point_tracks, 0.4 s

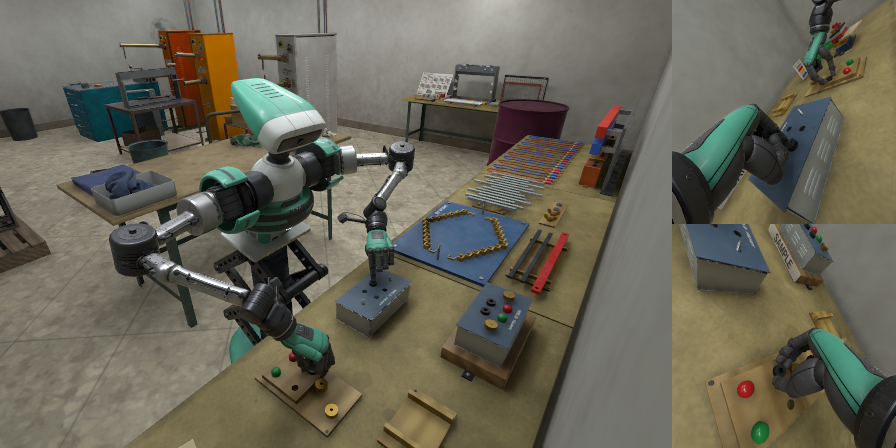R -54 324 839, -2 88 47, 100 1 2, 18, tips 15 30 125, 24 64 126, 7 62 125, -10 40 66, -21 39 60. L 108 151 1050, 2 100 4, 1 -4 100, 0, tips 21 -44 80, 17 -50 125, 6 -44 75, -10 -40 66, -22 -39 60. Base. Camera 721, -1 -88 -48
0: (310.8, 325.7, 0.782)
1: (303.0, 365.2, 0.839)
2: (319.9, 365.3, 0.839)
3: (0.015, 0.030, 0.125)
4: (0.024, 0.064, 0.126)
5: (0.007, 0.062, 0.125)
6: (-0.010, 0.040, 0.066)
7: (-0.021, 0.039, 0.060)
10: (372.4, 234.1, 1.045)
11: (372.7, 275.6, 1.060)
12: (373.4, 276.8, 1.040)
13: (0.021, -0.044, 0.080)
14: (0.017, -0.050, 0.125)
15: (0.006, -0.044, 0.075)
16: (-0.010, -0.040, 0.066)
17: (-0.022, -0.039, 0.060)
base: (0.000, 0.000, 0.000)

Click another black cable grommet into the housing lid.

0: (311.3, 328.1, 0.783)
1: (306.6, 367.3, 0.840)
2: (316.0, 367.3, 0.841)
3: (0.015, 0.039, 0.123)
4: (0.024, 0.062, 0.125)
5: (0.007, 0.061, 0.124)
6: (-0.010, 0.040, 0.063)
7: (-0.021, 0.039, 0.058)
10: (373.1, 231.8, 1.038)
11: (373.1, 273.4, 1.055)
12: (373.8, 274.7, 1.035)
13: (0.022, -0.045, 0.080)
14: (0.017, -0.049, 0.125)
base: (0.000, 0.000, -0.001)
